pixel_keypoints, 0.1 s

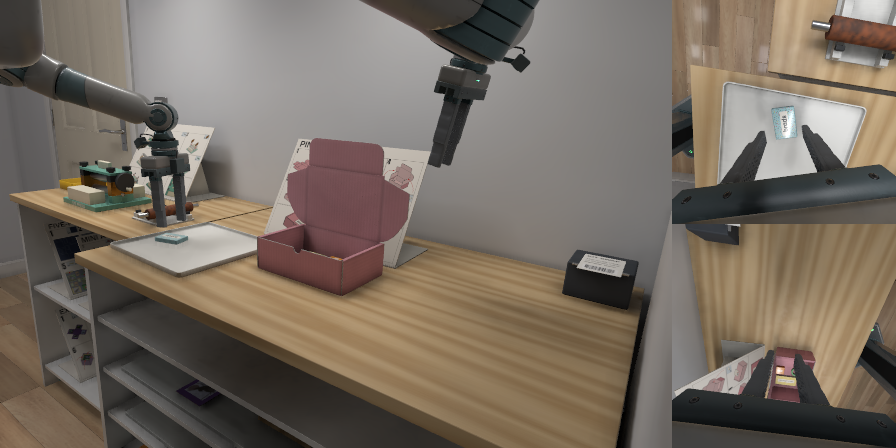R 201 -125 869, -20 91 37, -60 18 -78, 37. L -427 -12 1180, 1 97 24, 33 -23 92, 66. Base. Camera 375, 4 -96 -26

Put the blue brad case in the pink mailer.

R622307500 L331427503346490502325501503 B500500500
